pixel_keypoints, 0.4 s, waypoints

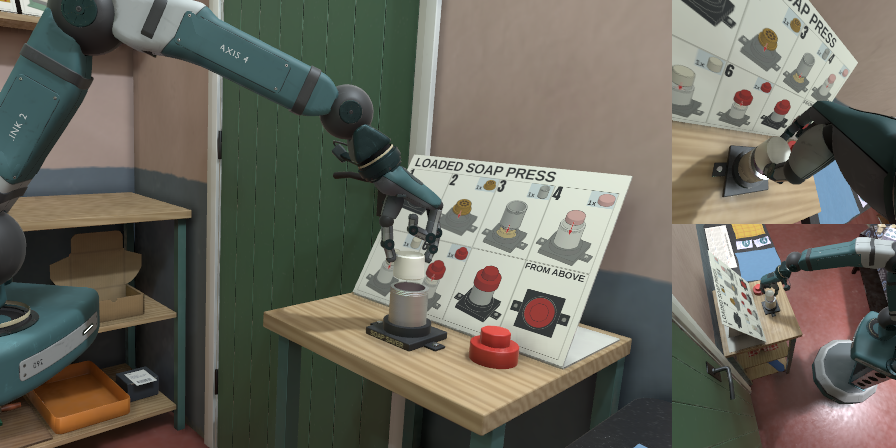R 115 45 892, -5 98 18, 99 2 16, 27, tips 15 17 124, 15 73 125, 7 45 62. Camera 324, 5 -98 -17

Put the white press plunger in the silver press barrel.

R581435495565553497585553494t501514498i502487498m500500500
